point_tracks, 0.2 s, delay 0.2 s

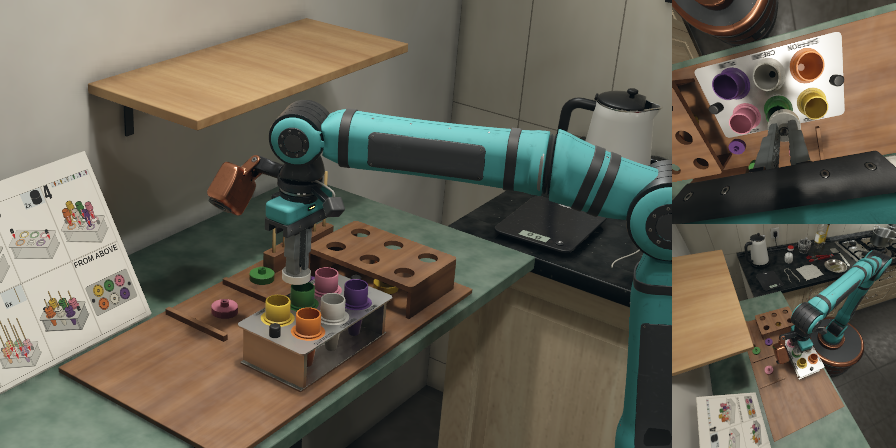R -62 63 1786, -5 90 44, -61 32 -73, 13. Camera 1885, 4 -90 -43
0: (298.6, 194.2, 1.734)
1: (302.8, 259.1, 1.798)
2: (289.6, 266.3, 1.774)

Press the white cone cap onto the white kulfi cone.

0: (328.8, 202.9, 1.710)
1: (330.8, 269.2, 1.772)
2: (320.4, 275.2, 1.752)
